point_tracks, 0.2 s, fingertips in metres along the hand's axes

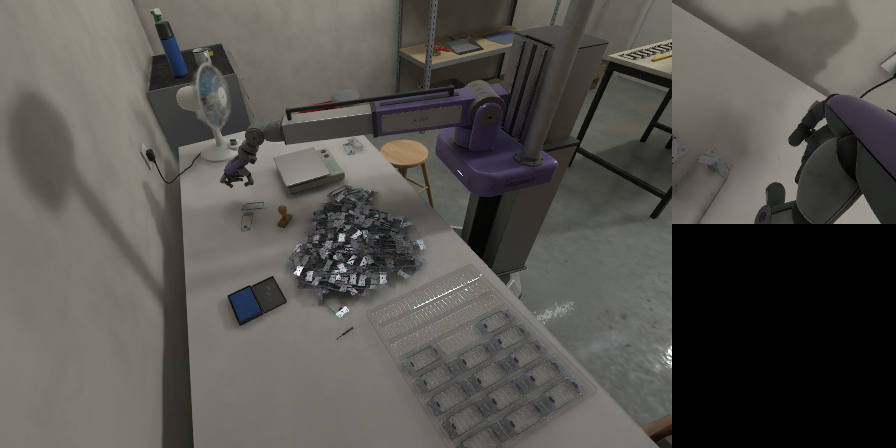R -371 -141 1316, 9 75 65, -99 12 -1, 22, tips 17 20 106, 17 77 105, 6 36 87, -9 31 78, -18 32 70. Base. Camera 819, -9 -73 -68
0: (229.7, 159.2, 1.238)
1: (244.1, 185.7, 1.316)
2: (233.4, 187.1, 1.316)
3 thumb: (0.017, 0.020, 0.106)
4 index: (0.017, 0.077, 0.105)
5 middle: (0.006, 0.036, 0.087)
6 ring: (-0.009, 0.031, 0.078)
7 little: (-0.018, 0.032, 0.070)
base: (0.000, 0.000, 0.000)

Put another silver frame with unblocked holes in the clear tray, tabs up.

0: (230.4, 160.2, 1.229)
1: (247.4, 187.0, 1.300)
2: (236.9, 189.3, 1.302)
7 little: (-0.017, 0.032, 0.070)
